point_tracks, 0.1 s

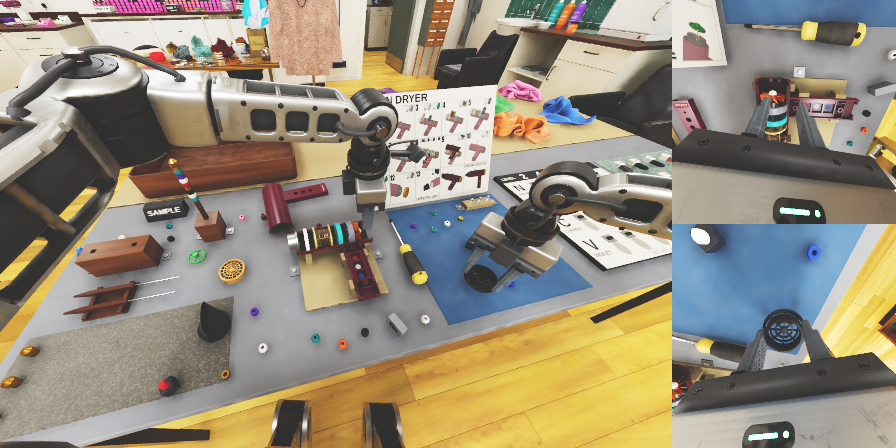R 294 103 448, -8 73 67, 68 53 -50, 48. L 64 -18 475, 7 63 78, 3 78 -63, 36. Base. Head 1 47. Camera 455, 0 -68 -73
0: (520.1, 232.2, 0.368)
1: (465.5, 264.0, 0.465)
2: (499.7, 285.9, 0.432)
10: (367.2, 168.5, 0.382)
11: (366.5, 224.9, 0.458)
12: (363.5, 205.0, 0.493)
base: (0.000, 0.000, 0.000)
head: (0.024, 0.820)

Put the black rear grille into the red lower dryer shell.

0: (502.8, 211.2, 0.373)
1: (447.7, 254.0, 0.450)
2: (478.7, 273.8, 0.419)
10: (371.9, 171.9, 0.339)
11: (371.8, 229.2, 0.423)
12: (375.4, 205.7, 0.451)
